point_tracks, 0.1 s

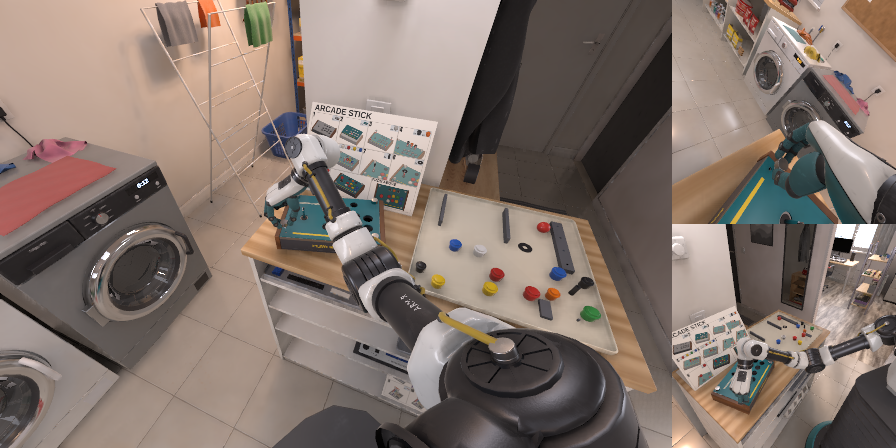R -139 -6 748, -2 73 68, -99 8 -11, 14, tips 15 34 124, 24 62 125, 6 63 125, -10 43 56, -22 42 51. Base. Head -38 42. Camera 610, 1 -73 -69
0: (278.4, 184.6, 0.666)
1: (290.1, 220.5, 0.750)
2: (277.6, 221.4, 0.747)
3: (0.015, 0.034, 0.124)
4: (0.024, 0.062, 0.125)
5: (0.006, 0.063, 0.125)
6: (-0.010, 0.043, 0.056)
7: (-0.022, 0.042, 0.051)
base: (0.000, 0.000, 0.000)
head: (-0.662, 0.733)

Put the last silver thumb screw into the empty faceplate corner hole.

0: (276.8, 184.8, 0.663)
1: (286.3, 220.8, 0.747)
2: (278.8, 221.4, 0.745)
3: (0.015, 0.043, 0.121)
4: (0.024, 0.059, 0.124)
5: (0.007, 0.056, 0.122)
7: (-0.021, 0.041, 0.051)
head: (-0.661, 0.733)
